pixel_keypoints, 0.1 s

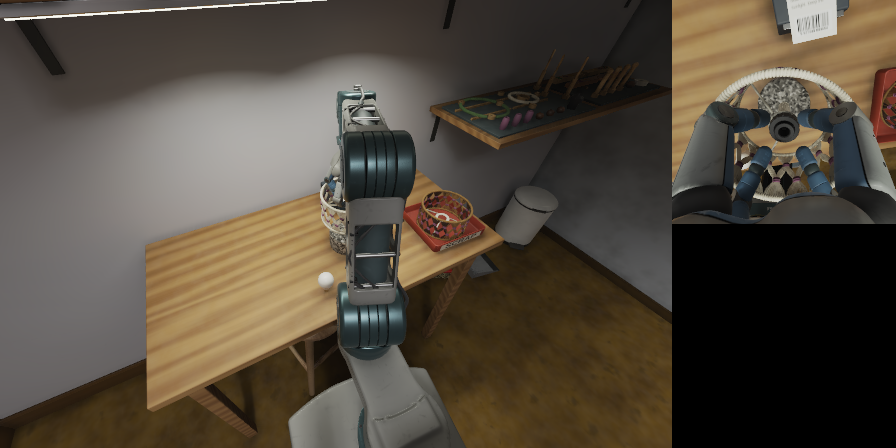R 38 -74 794, 0 71 71, 87 35 -35, 53, tips 0 -36 156, 36 0 157, 0 36 157, -36 0 157. Base. Head -18 45. Camera 699, 0 -71 -71

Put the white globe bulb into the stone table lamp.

R513389447497443449525452456t500497501i503500500m500504501r496500501 B500500500
